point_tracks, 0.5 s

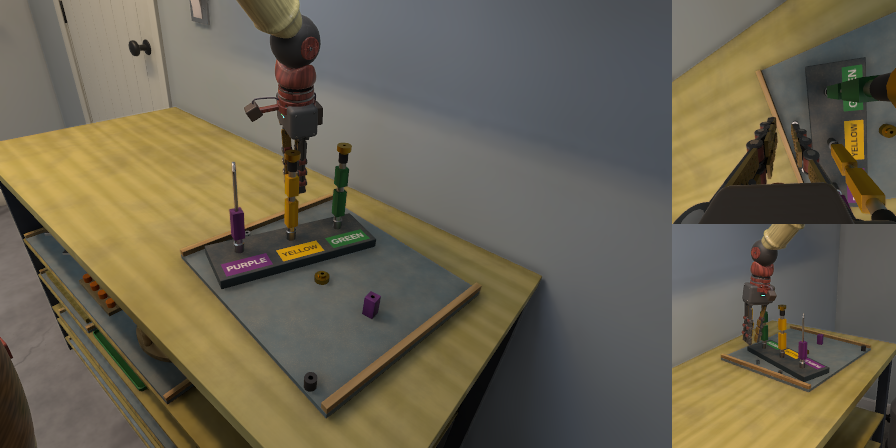R -80 -92 840, -5 74 67, 40 63 -67, 23. Base. Camera 496, 8 -83 -54
0: (295.9, 127.4, 0.760)
1: (293.3, 173.4, 0.855)
2: (300.3, 184.9, 0.826)
base: (0.000, 0.000, 0.000)

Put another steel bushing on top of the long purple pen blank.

0: (300.2, 131.6, 0.774)
1: (286.9, 181.2, 0.851)
2: (305.1, 187.5, 0.841)
